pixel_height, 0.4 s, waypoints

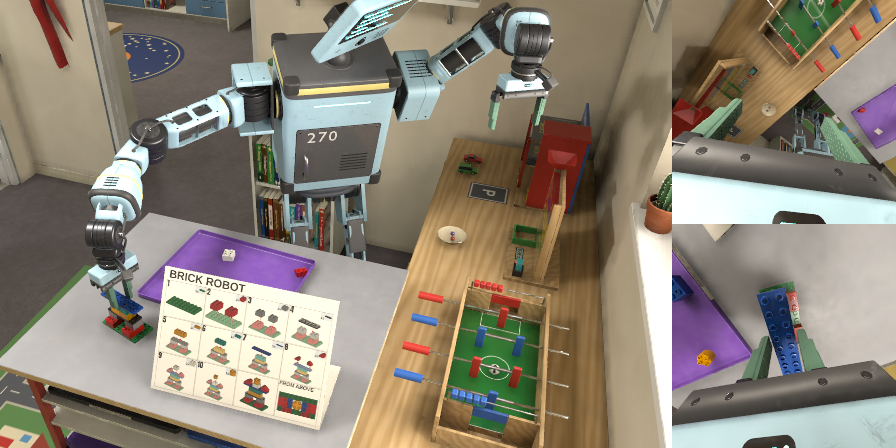R -525 1073 1133, 0 100 0, -57 0 -82, 36. L 463 662 1365, 0 100 0, -97 0 -24, 110. Base. Camera 1175, 1 59 81, 100 -3 0

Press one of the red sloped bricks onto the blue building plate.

R120296106500500500508 L513121512500500500500 B500500500
